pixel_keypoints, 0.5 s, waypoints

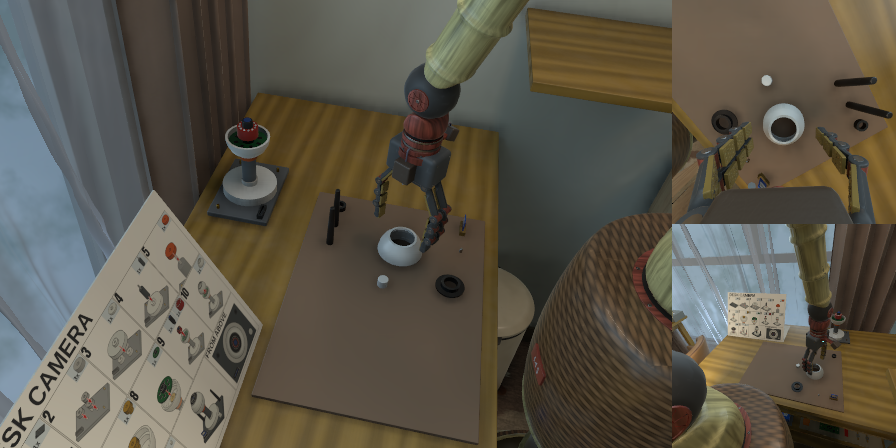R 123 1 1093, -7 72 69, -74 -50 44, 99. Camera 829, 6 -72 -69

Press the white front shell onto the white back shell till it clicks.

R574453530590551529539503527
